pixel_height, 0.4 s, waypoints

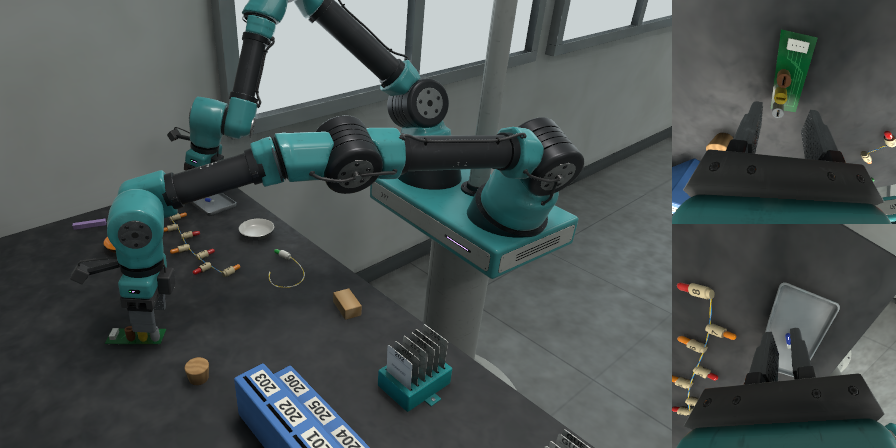R -348 633 1281, -23 97 8, 32 -1 95, 18. L -331 635 761, -6 100 0, 1 0 100, 50. Camera 693, 0 51 86, 100 0 0

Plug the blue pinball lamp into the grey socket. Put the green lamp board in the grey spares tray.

R202194022500501500500 L158331014500500494500
